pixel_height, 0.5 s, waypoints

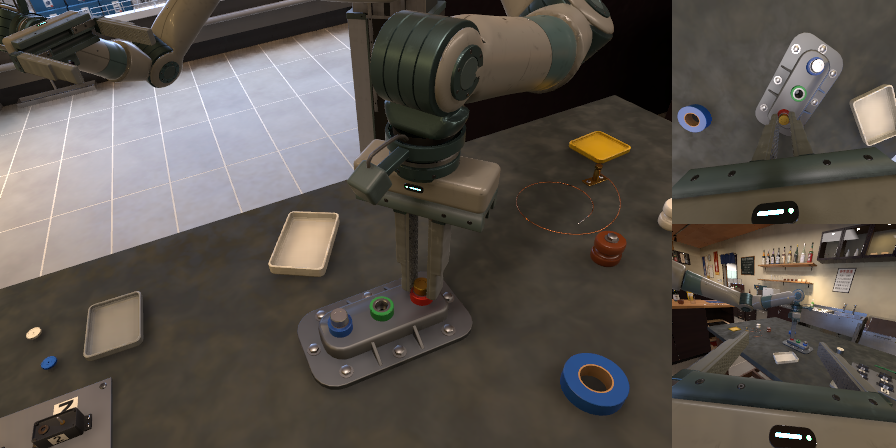R -363 219 691, 86 7 -50, -51 3 -86, 128. L 53 408 362, 0 100 0, -86 -1 51, 19. Camera 465, -7 65 76, 99 11 0

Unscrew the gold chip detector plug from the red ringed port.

R111053245 L421281056500358499481
